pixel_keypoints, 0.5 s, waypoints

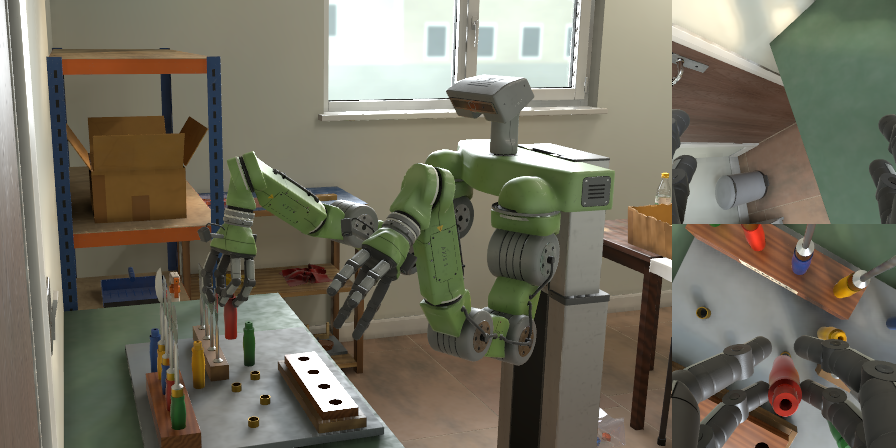R -224 148 1676, -18 98 3, -74 -16 65, 15, tips 18 -16 146, 18 15 146, -18 18 147, -18 -17 147. L 17 136 1311, -54 77 -34, 6 44 90, 126, tips 18 74 147, 18 -74 147, -18 -74 147, -18 74 147. Base. Camera 745, 1 -97 -22

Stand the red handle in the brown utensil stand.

R451556489450648488434642488t500500500i500500500m500490497r500510497 L549538500512650500507602500 B500500500
